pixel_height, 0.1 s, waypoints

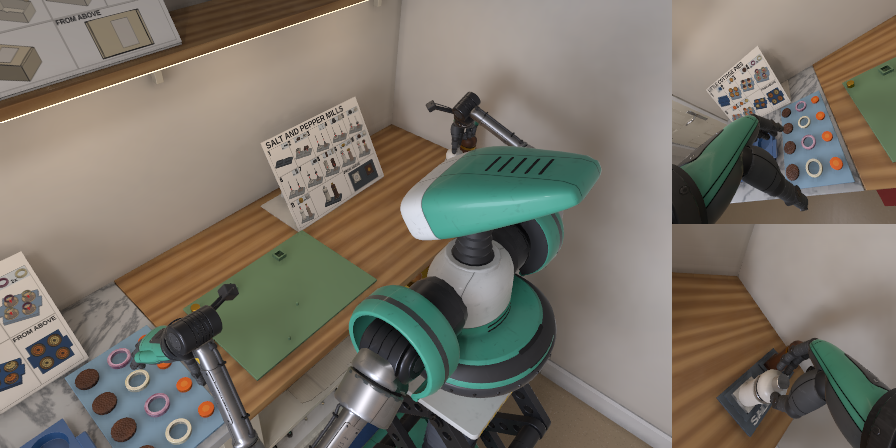R 389 852 1377, 0 100 -1, 32 1 95, 34, tips 15 22 124, 24 71 126, 7 72 126, -9 40 66, -21 39 59. L -296 798 520, 0 100 0, 88 0 -47, 96, tips 15 12 123, 21 -106 124, 4 -106 125, -13 -107 122, -28 -104 102. Base. Camera 1037, 0 65 76, 100 0 0

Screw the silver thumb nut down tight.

R455145185500502500501t500500500i500500500m500501500l500500500 L176365240500501499500 B500499500
